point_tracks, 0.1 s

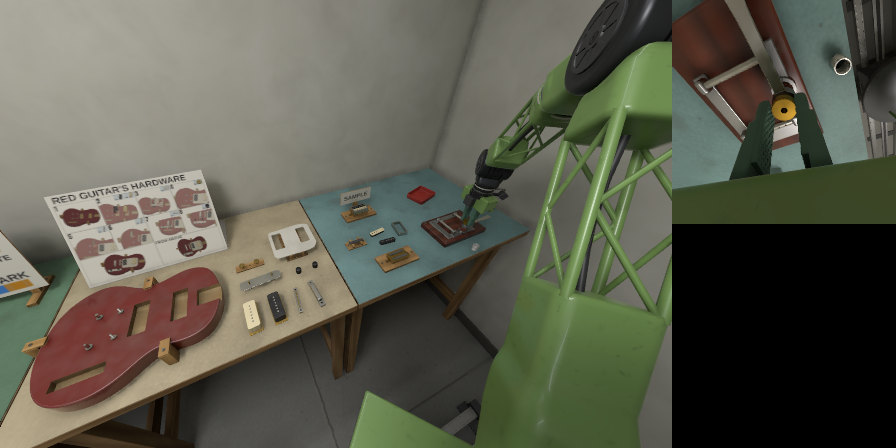R 505 -5 867, 0 76 65, 25 63 -73, 23. Base. Camera 635, 0 -76 -65
0: (478.2, 195.8, 0.789)
1: (461.7, 218.3, 0.883)
2: (469.2, 225.3, 0.851)
base: (0.000, 0.000, 0.000)

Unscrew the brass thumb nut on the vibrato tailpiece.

0: (478.1, 195.8, 0.789)
1: (462.9, 220.3, 0.874)
2: (467.4, 223.3, 0.860)
